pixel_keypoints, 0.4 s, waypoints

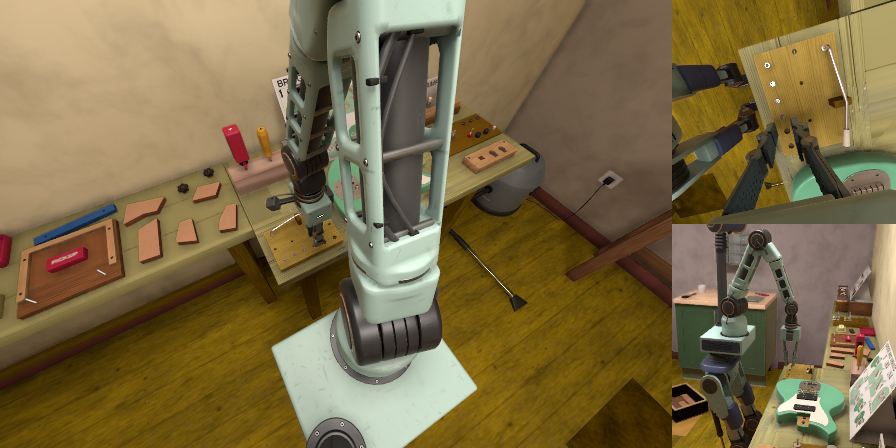R -57 31 712, 0 54 84, -48 -73 48, 24. Base. Camera 669, 0 -55 -83

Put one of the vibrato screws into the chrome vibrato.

R475481517482529514475510514
